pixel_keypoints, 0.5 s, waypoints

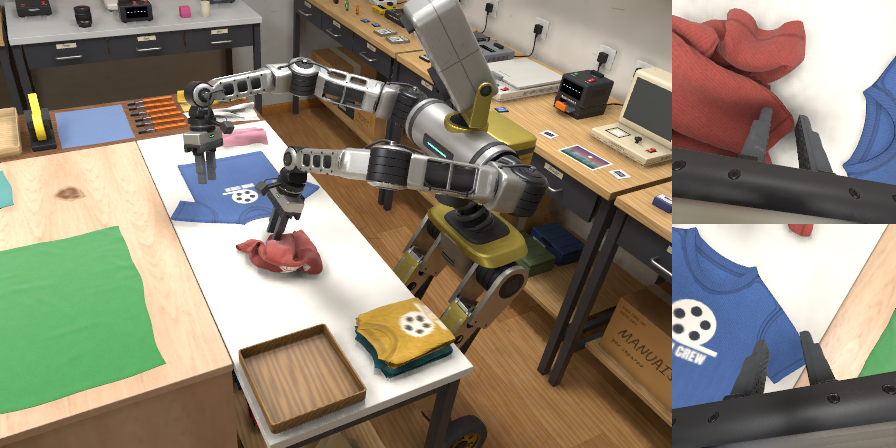R -330 -120 1487, 2 95 30, -33 29 -90, 35. L -157 21 1472, -33 84 44, -43 -55 72, 27. Base. Camera 1767, 5 -81 -58

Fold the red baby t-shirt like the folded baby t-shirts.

R367359500377425500365433500 L452453502 B500500500
